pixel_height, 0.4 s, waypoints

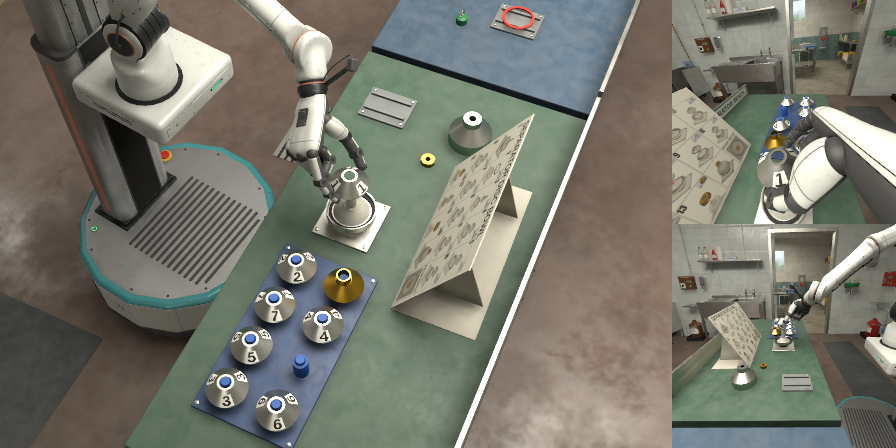R -12 1502 1121, 53 77 -35, -54 -2 -84, 55, tips 22 14 177, 21 118 178, 9 64 89, -14 61 80, -31 59 73. Base. Camera 1671, -2 83 56, 100 2 0

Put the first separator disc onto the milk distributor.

R348191108501500500485t500509500i501492500m500500500r500500499l501500500
